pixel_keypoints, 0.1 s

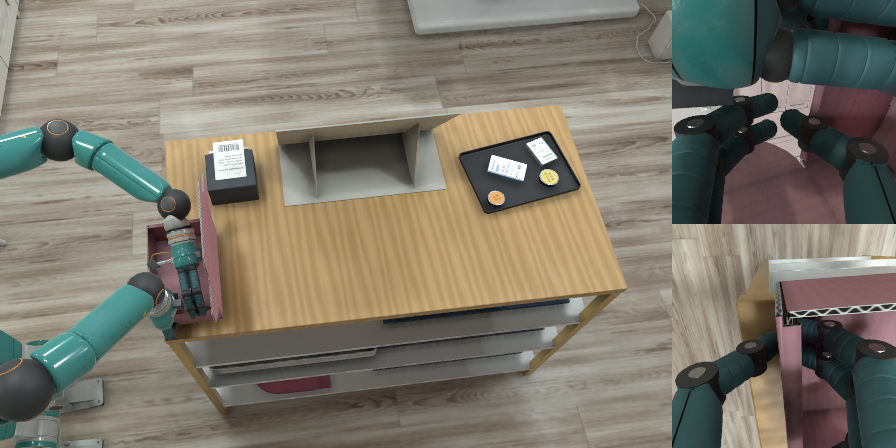R -368 221 1415, -1 39 92, -14 -91 39, 5, tips 0 -10 144, 12 13 145, -12 13 145. L -301 186 1358, 24 97 -6, -11 9 99, 2, tips 0 6 142, 12 -13 147, -12 -13 147. Base. Camera 2203, 1 -47 -88

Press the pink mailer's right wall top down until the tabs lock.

R326623501339655500339634502t500496500i500502500m500502500 L353552516366628533362632501t500545507i500500500m500500500 B500500500
